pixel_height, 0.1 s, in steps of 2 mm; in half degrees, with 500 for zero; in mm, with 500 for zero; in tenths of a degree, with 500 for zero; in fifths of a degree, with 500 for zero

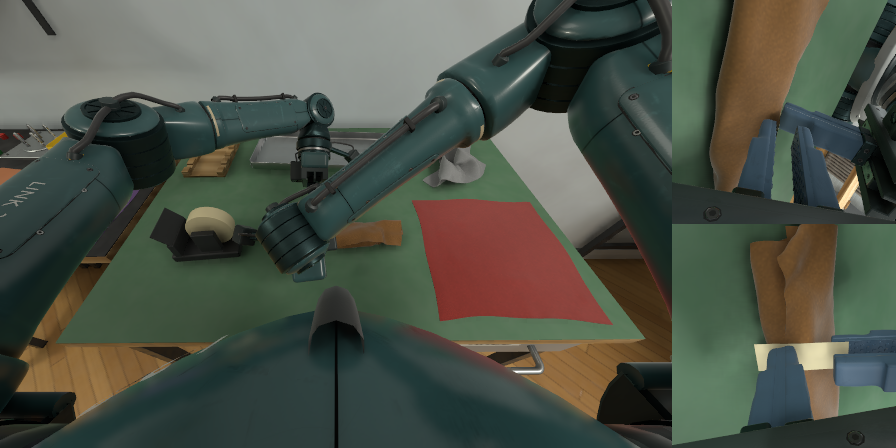R -43 381 268, 1 84 55, -12 -54 83, 0. L -43 358 308, -1 66 -75, 11 -75 -65, 14. Base. Head 0 50. Camera 1228, 0 77 64, 100 0 0

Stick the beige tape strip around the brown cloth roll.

R313244423 L313220435500500500500 B500500500 E501500
